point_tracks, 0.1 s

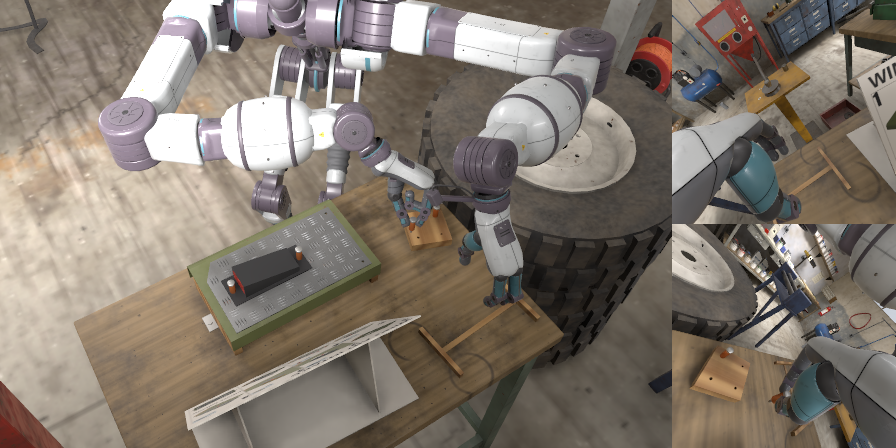R 162 -11 1418, 5 85 53, 99 4 -14, 0, tips 21 46 153, 24 74 155, 9 54 79. L 273 101 1249, -9 49 87, -52 -77 37, 68, tips 22 -13 153, 33 -102 155, 9 -102 154. Base. Camera 1255, 0 -61 -79
0: (411.6, 167.9, 1.355)
1: (406.1, 217.8, 1.419)
2: (415.5, 218.1, 1.416)
3: (0.021, 0.046, 0.153)
4: (0.024, 0.074, 0.155)
5: (0.009, 0.054, 0.079)
10: (498.9, 247.5, 1.145)
11: (465.5, 258.0, 1.266)
12: (493.8, 295.3, 1.233)
13: (0.022, -0.013, 0.153)
14: (0.033, -0.102, 0.155)
15: (0.009, -0.102, 0.154)
base: (0.000, 0.000, 0.000)

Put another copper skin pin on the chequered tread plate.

0: (391.2, 175.2, 1.332)
1: (386.4, 225.4, 1.397)
2: (395.9, 225.7, 1.394)
3: (0.022, 0.054, 0.150)
4: (0.025, 0.066, 0.152)
5: (0.009, 0.055, 0.079)
10: (498.8, 247.5, 1.145)
11: (465.4, 258.0, 1.266)
12: (493.8, 295.4, 1.232)
